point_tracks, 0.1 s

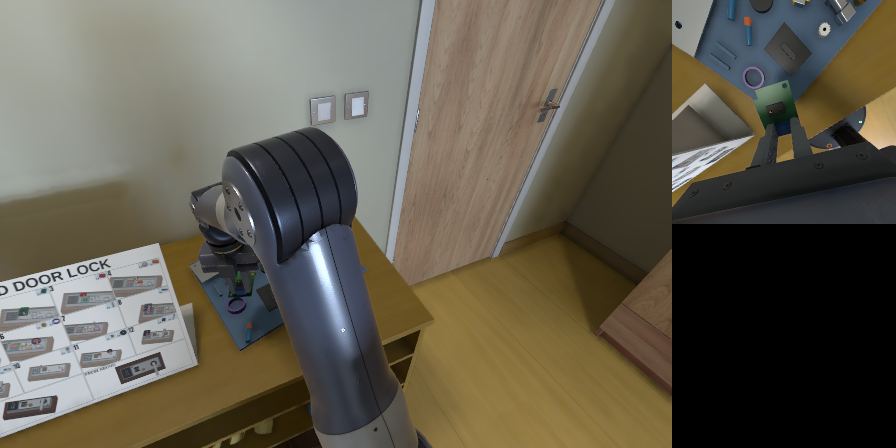R -213 139 708, 1 78 63, 100 -5 4, 21. Base. Camera 734, 0 -77 -64
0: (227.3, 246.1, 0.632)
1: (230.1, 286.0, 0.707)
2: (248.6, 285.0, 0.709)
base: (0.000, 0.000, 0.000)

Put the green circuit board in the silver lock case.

0: (208.9, 258.1, 0.588)
1: (218.3, 299.3, 0.663)
2: (228.4, 298.0, 0.665)
